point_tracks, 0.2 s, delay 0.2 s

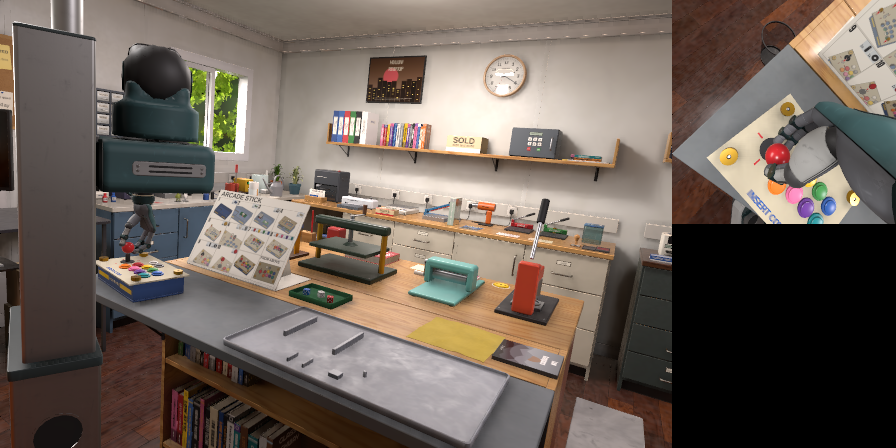R -628 67 1345, -40 84 -37, 38 52 77, 28, tips 16 24 124, 25 67 125, 7 67 125. Base. Camera 452, 9 -98 -16
0: (150.1, 212.3, 1.390)
1: (122.4, 241.3, 1.327)
2: (134.0, 248.9, 1.364)
3: (0.016, 0.024, 0.124)
4: (0.025, 0.067, 0.125)
5: (0.007, 0.067, 0.125)
base: (0.000, 0.000, 0.000)

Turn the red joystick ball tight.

0: (154.5, 215.8, 1.339)
1: (124.2, 242.0, 1.339)
2: (133.4, 248.9, 1.347)
3: (0.017, 0.038, 0.121)
4: (0.023, 0.060, 0.124)
5: (0.006, 0.062, 0.124)
